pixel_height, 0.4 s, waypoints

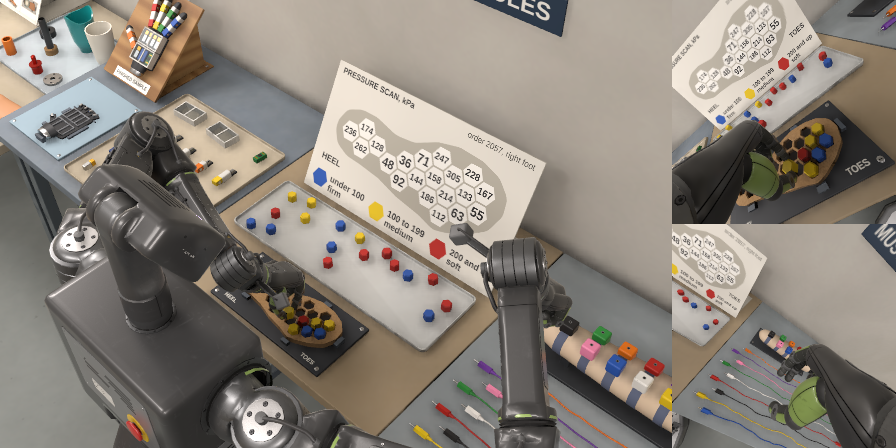R 230 1014 768, -15 98 -11, 70 18 69, 38, tips 15 21 124, 24 73 125, 6 73 125, -10 40 66, -21 39 59. L -147 1313 1057, -1 100 0, -69 -1 -73, 8, tips 15 -29 124, 16 -60 126, 7 -43 69, -10 -41 61, -21 -40 55. Base. Camera 1373, -3 71 70, 100 4 0

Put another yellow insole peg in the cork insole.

R517326360500500500499t500500500i500501500m500500500r500500500l500500500 L288311048500500500492t500495499i500504499m500500500r500500501l500500500 B500500500
